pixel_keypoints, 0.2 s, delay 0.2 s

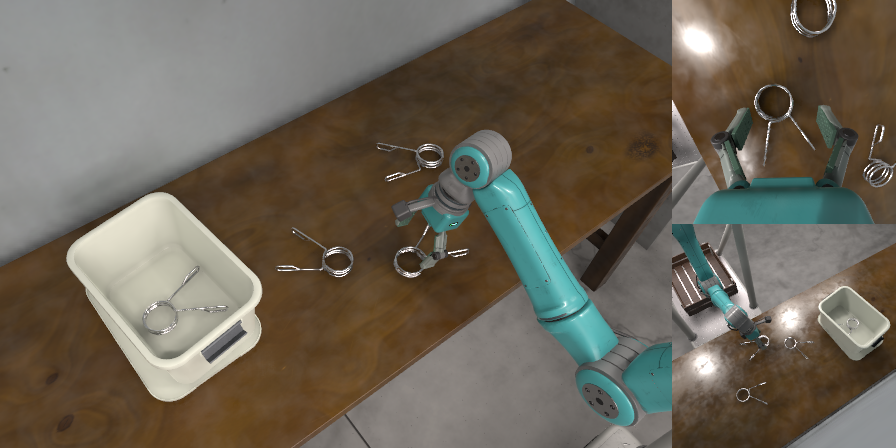R 143 34 1091, -33 57 75, -42 -80 42, 82. Camera 961, 0 -59 -81

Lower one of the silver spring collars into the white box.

R607475496591568496562501494
